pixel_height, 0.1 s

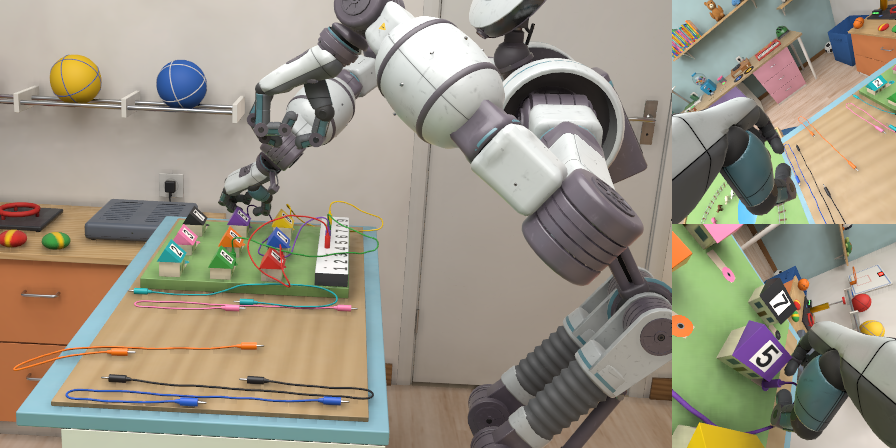R -192 616 2151, 13 84 53, -97 0 24, 12, tips 24 36 133, 26 82 136, 9 54 91. L -61 282 1354, 0 100 0, 99 0 -11, 8, tips 24 -39 133, 26 -79 135, 9 -54 93. Base. Camera 688, 1 28 96, 100 -5 0

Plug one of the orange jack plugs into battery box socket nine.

R248205091500499500499t500502500i500497500m500500502 L287149406500500500501t500500500i500500500m500500499 B500500500
